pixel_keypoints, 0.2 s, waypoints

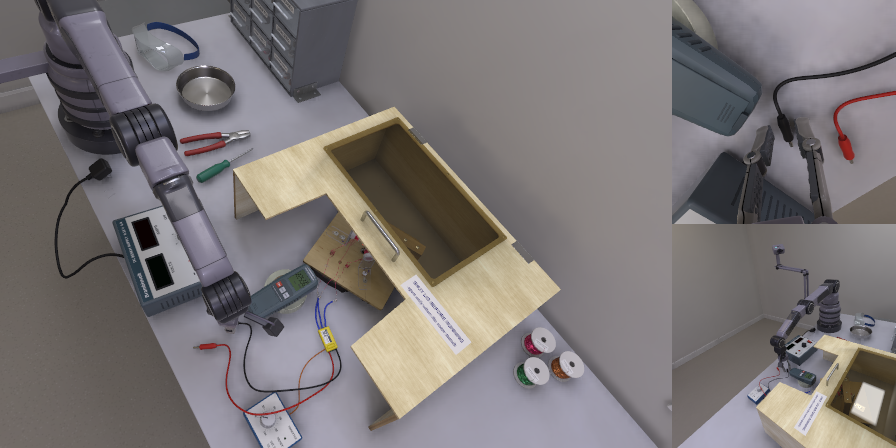R -201 187 837, -17 39 91, -12 90 -41, 21. Camera 868, 18 -51 -84

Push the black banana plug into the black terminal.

R393624512399628510394659511
